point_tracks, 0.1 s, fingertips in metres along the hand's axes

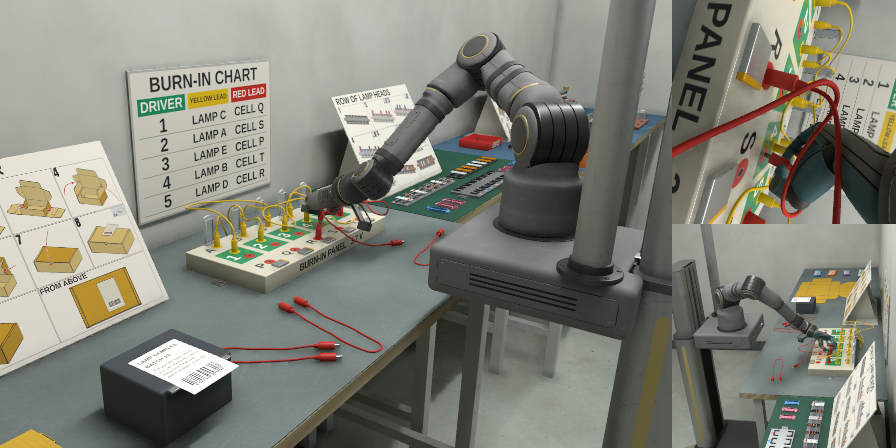R -31 -24 1445, 2 30 95, -100 -7 4, 0, tips 14 32 90, 15 51 91, 5 38 52. Base. Camera 499, 2 -95 -32
0: (318.7, 193.5, 1.331)
1: (325.5, 212.4, 1.445)
2: (316.5, 211.8, 1.445)
3 thumb: (0.014, 0.032, 0.090)
4 index: (0.015, 0.051, 0.091)
5 middle: (0.005, 0.038, 0.052)
base: (0.000, 0.000, 0.000)

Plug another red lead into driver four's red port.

0: (318.8, 195.5, 1.331)
1: (325.6, 214.3, 1.445)
2: (316.6, 213.7, 1.446)
3 thumb: (0.016, 0.042, 0.084)
4 index: (0.017, 0.040, 0.085)
5 middle: (0.005, 0.038, 0.053)
